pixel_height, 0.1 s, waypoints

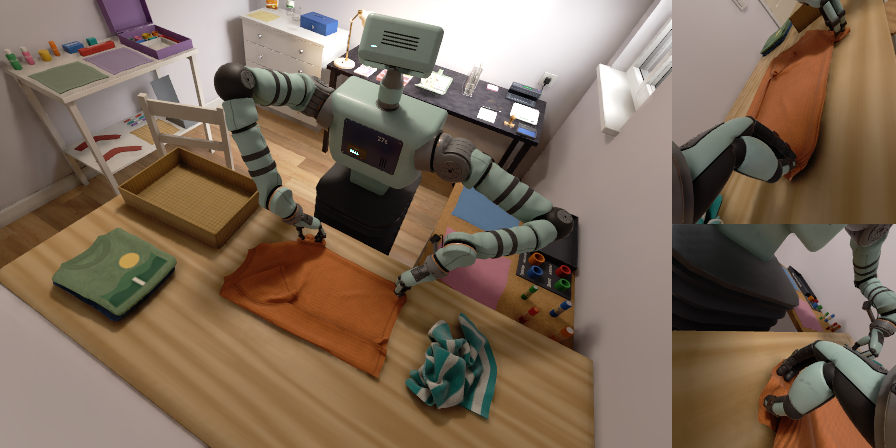R 13 782 619, 2 100 0, 100 -2 1, 30, tips 13 19 104, 18 60 105, 3 62 105. L 284 764 442, 0 100 0, 94 0 35, 0, tips 13 -38 102, 17 -44 104, 4 -46 104. Base. Camera 794, 9 75 66, 99 -12 0

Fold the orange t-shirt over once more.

R309237010500501500479t501515497i499490498m500496499 L402289031t501490496i499508497m500504498 B500501500
